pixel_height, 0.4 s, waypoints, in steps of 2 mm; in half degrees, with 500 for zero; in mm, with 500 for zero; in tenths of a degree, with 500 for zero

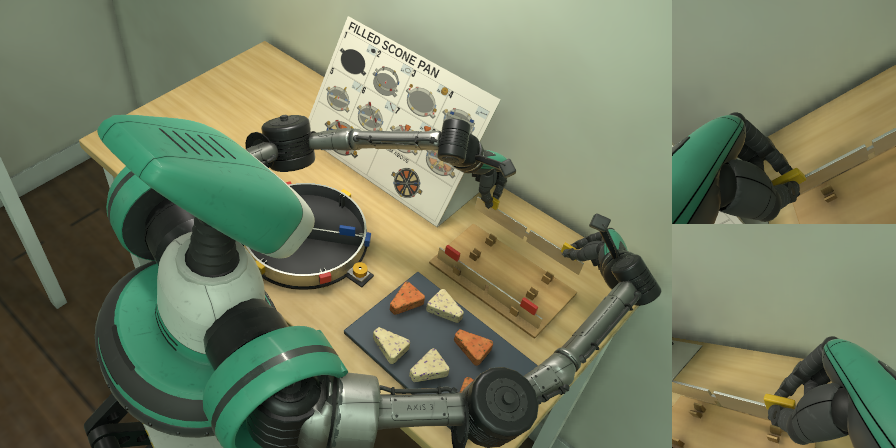R 458 1019 851, -48 75 46, 70 1 71, 0, tips 15 39 124, 16 56 126, 7 45 63, -10 43 56, -22 42 51. L 326 1019 981, 12 99 -12, -70 0 -72, 0, tips 15 -38 124, 16 -56 125, 7 -46 63, -10 -43 56, -22 -42 51. Base. Camera 2002, 1 75 67, 100 -1 0

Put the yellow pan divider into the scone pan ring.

R571250492t502514495i502486494m500500500r500500500l500500500 L491199492500500500501t502487495i502513495m500501500r500501500l500500500 B496503495
